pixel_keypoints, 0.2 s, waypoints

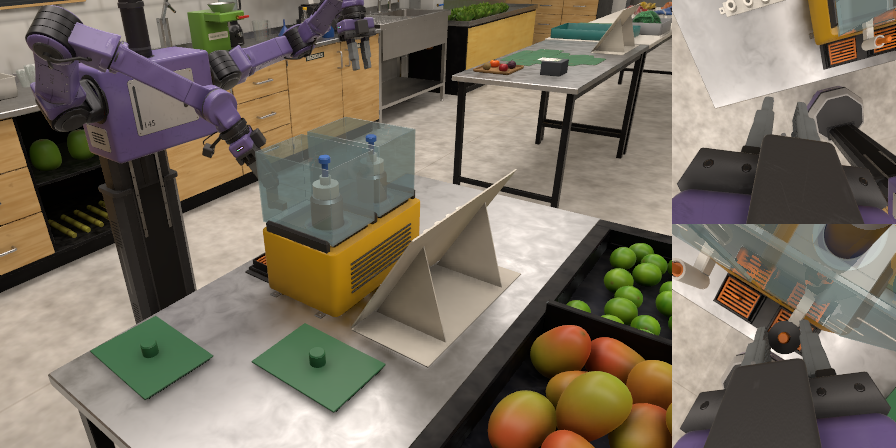R -158 -109 1296, 53 75 40, 3 45 -89, 37. L 73 -450 1536, 17 97 19, -90 23 -37, 26. Base. Camera 718, -4 -89 -45

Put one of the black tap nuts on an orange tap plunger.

R403375503434433491433437516 L518196500 B500500500
